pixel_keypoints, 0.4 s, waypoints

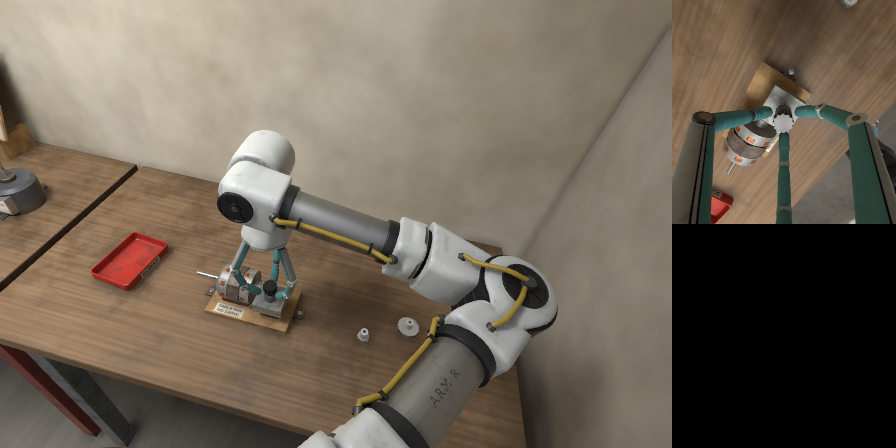R -129 124 731, -9 72 69, -19 66 -72, 35, tips 0 -24 199, 21 11 199, -20 12 199. Base. Camera 703, 9 -72 -68

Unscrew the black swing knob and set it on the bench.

R432531500446588484421597516t500501500i500500500m500500500 B500500500
